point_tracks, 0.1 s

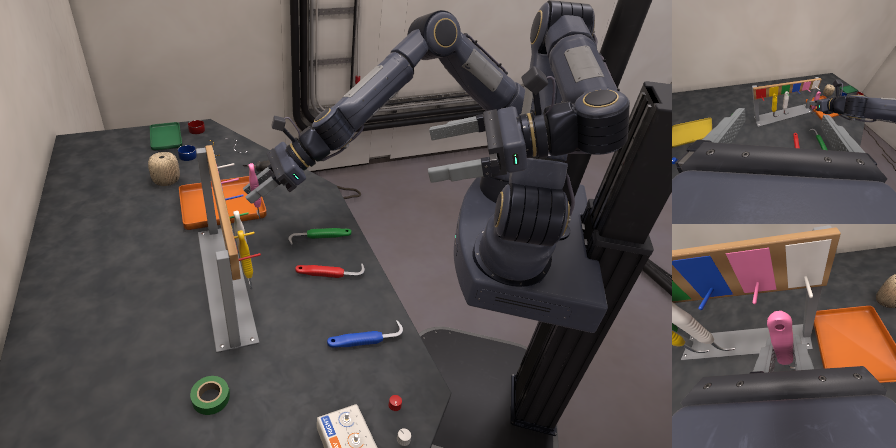R -183 -67 1090, -79 59 14, -30 -58 76, 23. L 154 -109 762, -94 14 31, 16 -63 76, 110. Camera 764, 3 -79 -62
0: (293.8, 158.2, 1.073)
1: (252.1, 197.4, 1.073)
2: (248.7, 186.7, 1.106)
10: (520.2, 135.8, 0.725)
11: (436.8, 130.2, 0.811)
12: (436.4, 175.1, 0.713)

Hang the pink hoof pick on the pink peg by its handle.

0: (292.4, 165.1, 1.054)
1: (249.1, 201.9, 1.064)
2: (247.6, 196.8, 1.079)
10: (519.8, 136.0, 0.724)
11: (436.5, 130.3, 0.811)
12: (436.0, 175.2, 0.712)
